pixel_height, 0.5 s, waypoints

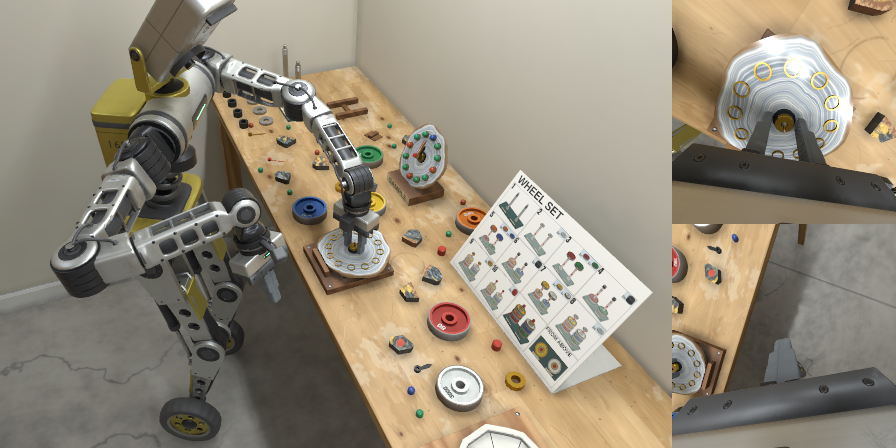R -107 886 777, 25 96 -16, -56 0 -83, 0. L 69 1029 1076, 0 100 0, 74 0 -67, 33. Base. Camera 1088, 1 66 75, 100 -2 0

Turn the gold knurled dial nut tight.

R273294202 L353244060500398500500 B500500500
